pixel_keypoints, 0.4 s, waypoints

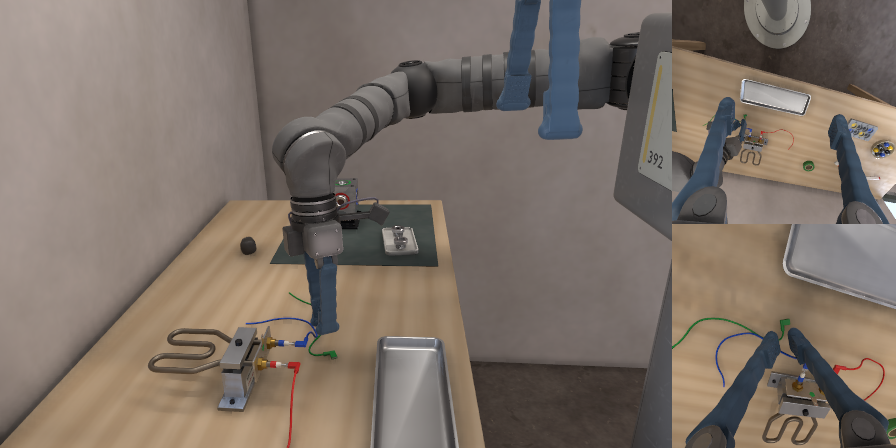R -17 144 767, 8 95 30, 32 26 -91, 12. L 192 -110 500, 5 92 38, -3 38 -92, 124. Camera 1322, -5 -93 -38

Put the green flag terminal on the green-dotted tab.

R487573525489673524495688524 L709134500
